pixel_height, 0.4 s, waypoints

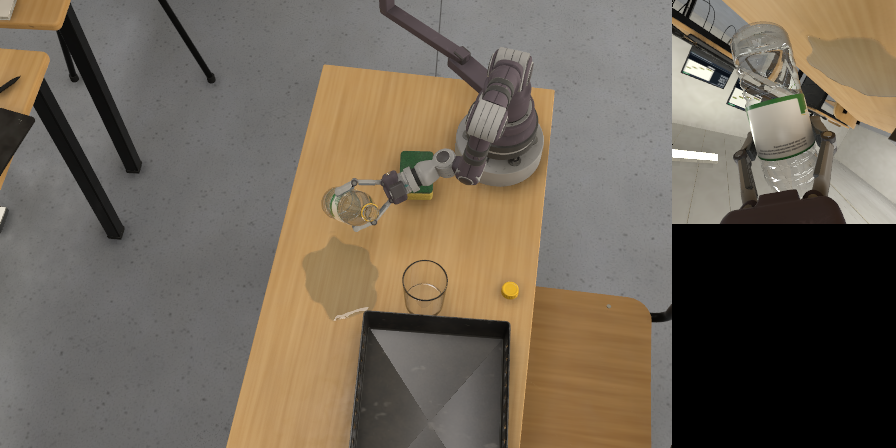R -67 1425 853, -92 28 -29, 40 66 -63, 61. Camera 1546, -6 86 50, 100 6 0

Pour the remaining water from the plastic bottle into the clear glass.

R356241118516448516498
